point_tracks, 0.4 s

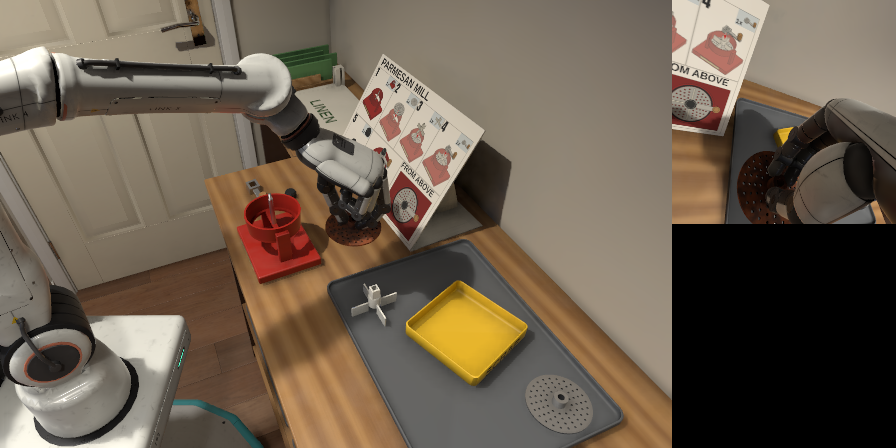R 31 -14 925, 2 75 66, 100 4 -8, 11, tips 22 50 176, 33 82 177, 8 82 178, -14 61 80, -31 59 72. Camera 786, -4 -75 -66
0: (351.9, 160.7, 0.846)
1: (343.3, 215.1, 0.926)
2: (360.1, 215.8, 0.924)
3: (0.022, 0.050, 0.176)
4: (0.033, 0.082, 0.177)
5: (0.008, 0.082, 0.178)
6: (-0.014, 0.061, 0.080)
7: (-0.031, 0.059, 0.072)

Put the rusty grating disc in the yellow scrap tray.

0: (405.4, 184.7, 0.807)
1: (395.8, 239.6, 0.887)
2: (407.3, 240.0, 0.885)
3: (0.021, 0.059, 0.172)
4: (0.032, 0.077, 0.176)
5: (0.008, 0.076, 0.175)
6: (-0.014, 0.061, 0.079)
7: (-0.030, 0.059, 0.072)
